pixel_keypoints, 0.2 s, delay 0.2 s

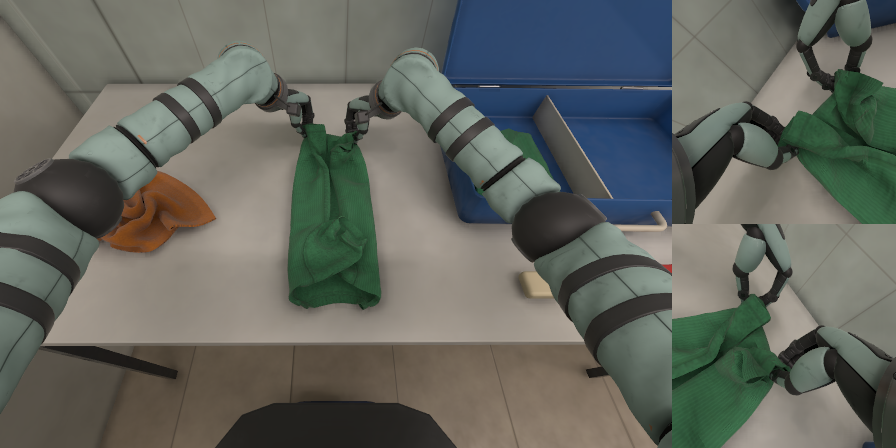R 40 -185 634, -12 59 80, -43 -76 49, 1, tips 15 35 102, 18 50 105, 4 47 104. L -69 -200 641, 12 59 80, -42 76 -50, 0, tips 15 -36 103, 18 -49 105, 4 -48 104. Base. Head 0 44. Camera 496, 0 -55 -84

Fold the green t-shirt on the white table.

R531272422521364436517358432t501514494i499487495m500496498 L450259421464353435468347430t500486494i499512495m500504498 B500500500
